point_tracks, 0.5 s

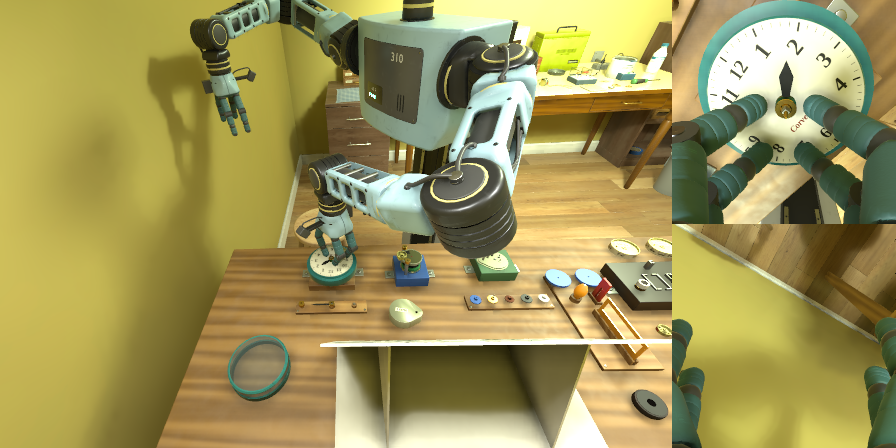R -295 -296 897, 7 77 64, 49 53 -69, 112, tips 19 -66 131, 19 66 131, -19 66 131, -19 -66 131. L 2 70 746, 7 77 64, -59 -48 65, 22, tips 19 20 131, 19 -18 131, -19 -15 131, -19 15 131. Base. Camera 1444, -6 -77 -64
0: (221.1, 77.3, 0.821)
1: (227.9, 114.9, 0.943)
2: (239.8, 128.6, 0.852)
3: (0.019, -0.066, 0.131)
4: (0.019, 0.066, 0.131)
5: (-0.019, 0.066, 0.131)
6: (-0.019, -0.066, 0.131)
10: (332.1, 212.8, 0.670)
11: (330.6, 247.2, 0.760)
12: (340.9, 256.7, 0.733)
13: (0.019, 0.020, 0.131)
14: (0.019, -0.018, 0.131)
15: (-0.019, -0.015, 0.131)
16: (-0.019, 0.015, 0.131)
base: (0.000, 0.000, 0.000)

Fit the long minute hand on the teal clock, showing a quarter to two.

0: (221.2, 77.3, 0.821)
1: (227.9, 114.8, 0.943)
2: (239.8, 128.6, 0.852)
10: (331.2, 206.4, 0.643)
11: (330.4, 242.8, 0.733)
12: (339.8, 252.5, 0.706)
13: (0.019, 0.019, 0.131)
15: (-0.019, -0.018, 0.131)
16: (-0.019, 0.018, 0.131)
